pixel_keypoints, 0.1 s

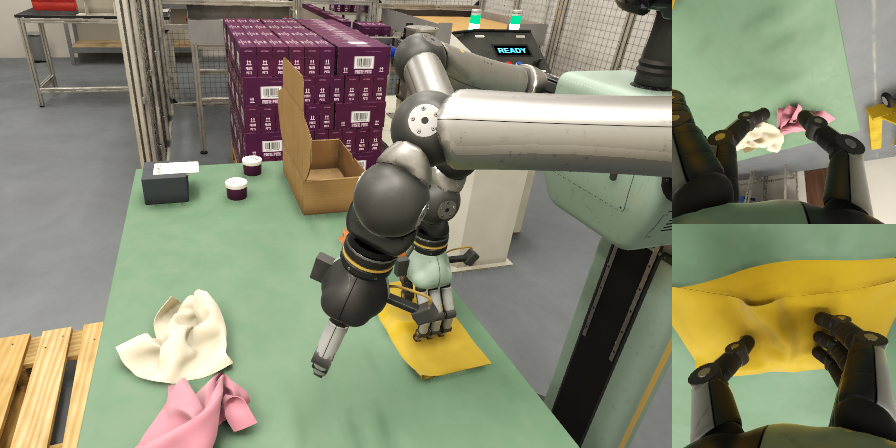R 151 167 893, -4 88 47, 33 46 -83, 69, tips 0 -44 145, 23 42 147, 0 42 147, -23 42 147. L -8 161 619, -27 80 54, -34 44 -83, 31, tips 0 25 145, 23 -103 129, 0 -24 146, -23 -101 131. Base. Camera 587, 4 -88 -48

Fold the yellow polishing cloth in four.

R589555502570616502593660502t500500500i500501500m500500500r500500500 L521584500486707503498671497t500500500i500500500m500500500r500498499 B500500500
